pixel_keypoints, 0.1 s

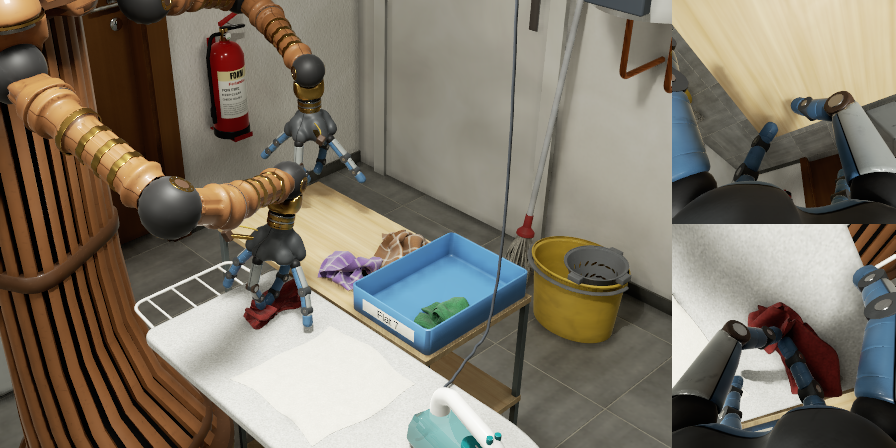R -153 170 2071, -18 93 31, 57 -16 80, 0, tips 0 -17 177, 115 0 177, 0 2 177, -115 0 177. L -62 -135 2442, 2 85 52, -50 46 -74, 34, tips 0 27 179, 146 0 157, 0 -27 179, -146 0 158. Base. Camera 2124, -2 -86 -52

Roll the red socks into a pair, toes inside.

R436540497427615500433611500t500521487i501500500m500470476r500500500 L474359500469429499482414501i500500500m500500500r500500500 B500500500
